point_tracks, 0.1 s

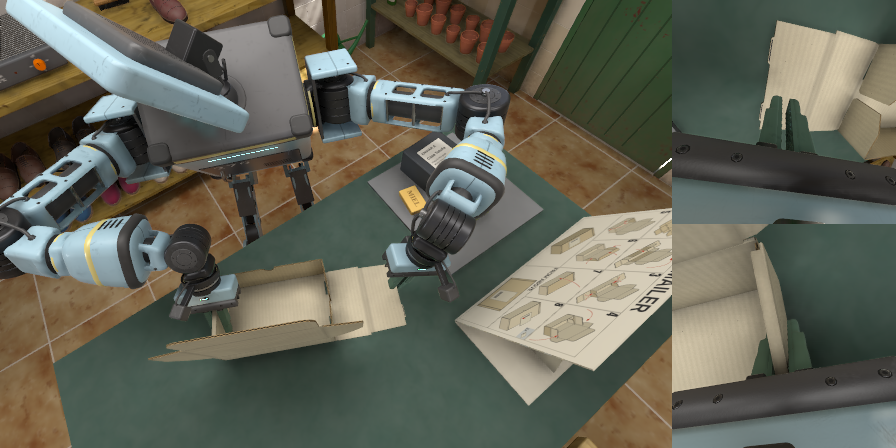R -239 222 711, 13 86 50, -99 16 -2, 9. L 127 122 702, -23 57 79, -96 -1 -28, 7. Base. Camera 734, -7 -49 -87
0: (203.9, 284.4, 0.651)
1: (229.3, 326.5, 0.711)
2: (215.6, 328.9, 0.711)
10: (420.4, 252.7, 0.607)
11: (389.7, 281.5, 0.698)
12: (401.2, 281.0, 0.706)
base: (0.000, 0.000, 0.000)

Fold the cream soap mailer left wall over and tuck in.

0: (206.6, 286.7, 0.662)
1: (231.4, 328.3, 0.721)
2: (218.1, 330.6, 0.721)
10: (439.8, 258.6, 0.624)
11: (403.4, 283.2, 0.715)
12: (413.8, 282.8, 0.724)
